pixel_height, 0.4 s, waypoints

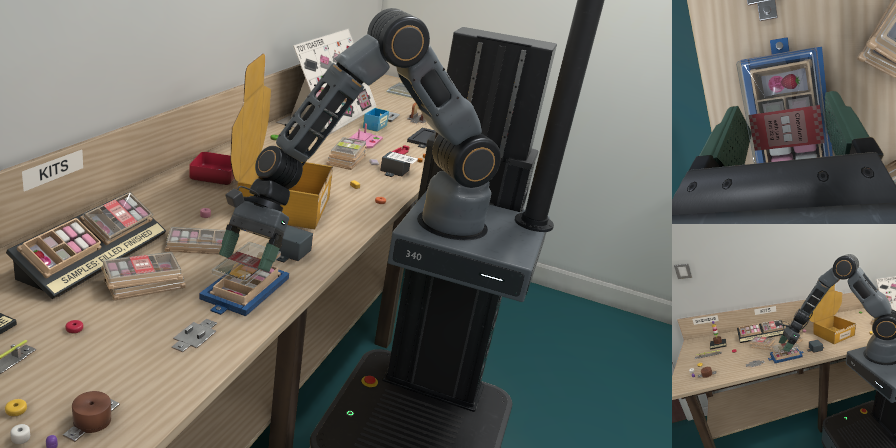R -102 674 1205, -24 82 -51, -91 -2 41, 76. Base. Camera 747, 5 43 90, 99 -11 0

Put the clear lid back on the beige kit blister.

R246264060508499504498 B500500500
